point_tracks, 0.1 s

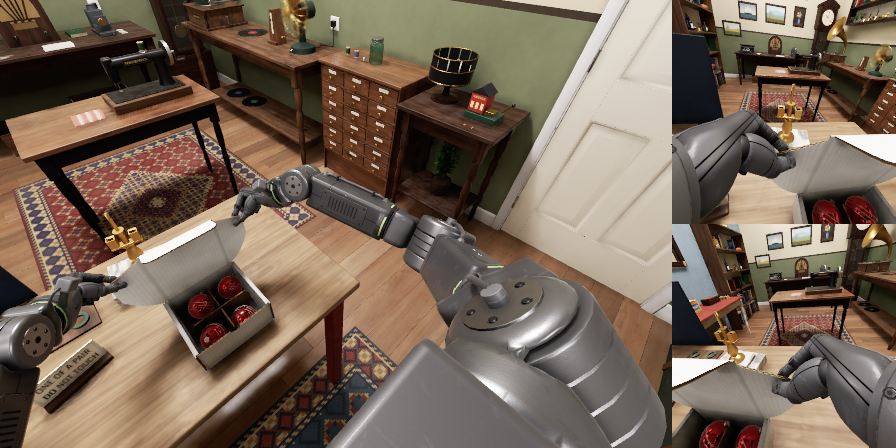R -235 -10 702, -60 77 21, -55 -59 59, 0, tips 12 32 104, 15 41 105, 5 37 57, -8 34 52, -17 33 47. L -417 113 578, 42 7 91, 81 41 -41, 0, tips 12 -33 104, 14 -43 105, 5 -37 56, -9 -34 50, -18 -33 45. Base. Head -43 45. Camera 692, 0 -70 -71
0: (262.7, 177.4, 0.677)
1: (235.8, 221.1, 0.696)
2: (232.7, 216.1, 0.708)
3: (0.012, 0.032, 0.104)
4: (0.015, 0.041, 0.105)
5: (0.005, 0.037, 0.057)
6: (-0.008, 0.034, 0.052)
7: (-0.017, 0.033, 0.047)
10: (35.7, 290.3, 0.469)
11: (120.8, 284.6, 0.574)
12: (115.3, 279.5, 0.582)
13: (0.012, -0.033, 0.104)
14: (0.014, -0.043, 0.105)
15: (0.005, -0.037, 0.056)
16: (-0.009, -0.034, 0.050)
17: (-0.018, -0.033, 0.045)
base: (0.000, 0.000, 0.000)
head: (-0.757, 0.786)

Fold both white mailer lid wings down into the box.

0: (268.7, 183.9, 0.665)
1: (237.6, 224.4, 0.689)
2: (235.8, 218.8, 0.702)
3: (0.016, 0.056, 0.093)
4: (0.018, 0.020, 0.094)
5: (0.005, 0.037, 0.054)
6: (-0.008, 0.034, 0.050)
7: (-0.017, 0.033, 0.045)
10: (42.4, 300.6, 0.460)
11: (124.6, 287.7, 0.570)
12: (117.5, 283.5, 0.576)
13: (0.016, -0.056, 0.094)
14: (0.018, -0.020, 0.093)
15: (0.005, -0.037, 0.055)
16: (-0.009, -0.034, 0.049)
17: (-0.018, -0.034, 0.044)
